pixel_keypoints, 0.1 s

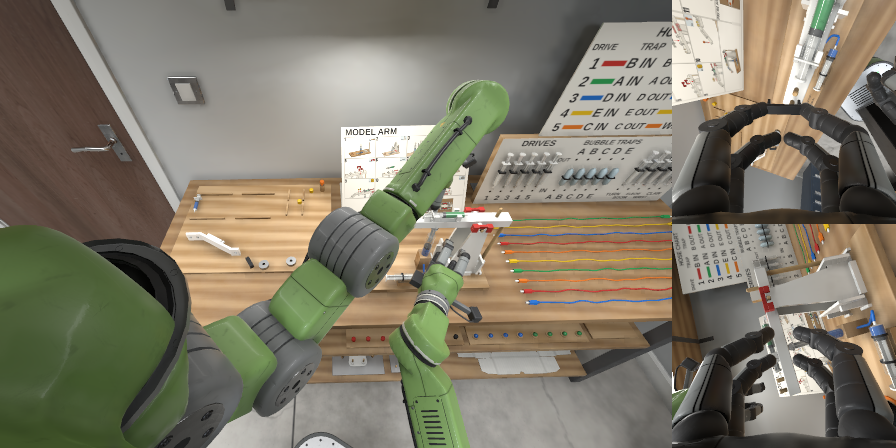R 252 70 669, 47 -50 73, -25 72 65, 20, tips 18 -18 147, 18 18 146, -18 18 146, -18 -18 146. L 171 -57 690, -21 52 83, 22 85 -47, 32, tips 19 23 147, 18 -24 147, -18 -10 142, -18 8 142. Base. Head 29 49. Camera 770, 0 -66 -75

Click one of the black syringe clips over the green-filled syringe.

R578613533596547522592569524t500499499i500500500m500500500r500500500 L623422501594480510590459499t500492498i501513497m500497502r500503502 B500500500 E501500
